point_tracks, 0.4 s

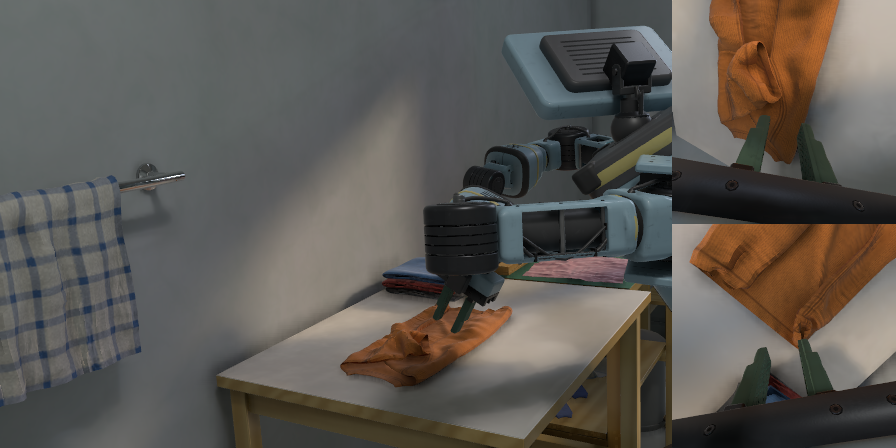R 283 111 1718, -22 97 12, -88 -14 -46, 31. L 204 174 1391, -31 85 42, 71 50 -49, 31. Base. Camera 1280, -7 -98 -18
0: (473.4, 220.8, 1.704)
1: (469.7, 273.7, 1.730)
2: (451.5, 271.3, 1.707)
10: (473.0, 263.9, 1.340)
11: (458.4, 326.5, 1.378)
12: (436.4, 310.7, 1.403)
base: (0.000, 0.000, 0.000)

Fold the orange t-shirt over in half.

0: (470.0, 220.1, 1.706)
1: (467.0, 272.9, 1.733)
2: (449.9, 271.2, 1.706)
10: (478.1, 260.5, 1.356)
11: (464.9, 323.0, 1.393)
12: (442.5, 308.0, 1.417)
